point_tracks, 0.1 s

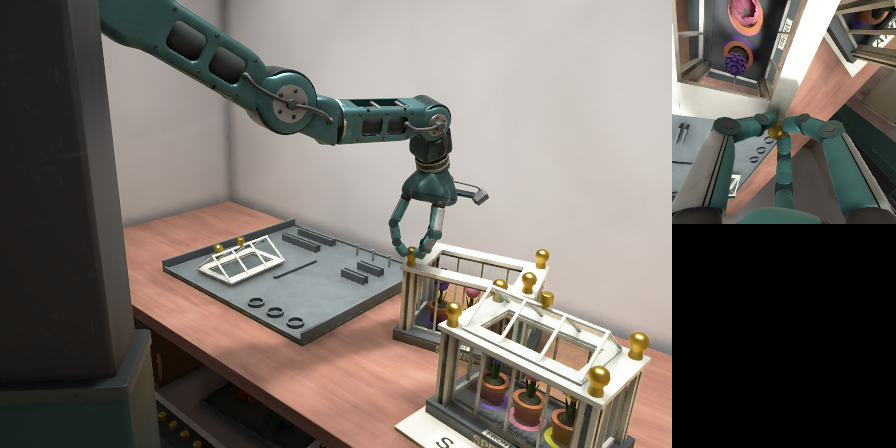R 147 50 1013, -20 97 11, -58 -3 -81, 14, tips 0 -17 152, 5 3 148, -19 11 153. Base. Camera 573, 2 -94 -34
0: (429.8, 185.7, 1.001)
1: (420.0, 250.1, 1.027)
2: (411.3, 250.3, 1.000)
3: (0.000, -0.017, 0.152)
4: (0.005, 0.003, 0.148)
5: (-0.019, 0.011, 0.153)
base: (0.000, 0.000, 0.000)

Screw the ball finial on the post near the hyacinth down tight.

0: (430.8, 185.6, 1.002)
1: (417.5, 249.4, 1.025)
2: (410.8, 248.9, 1.011)
3: (0.000, 0.004, 0.141)
4: (-0.008, -0.004, 0.140)
5: (0.009, -0.005, 0.135)
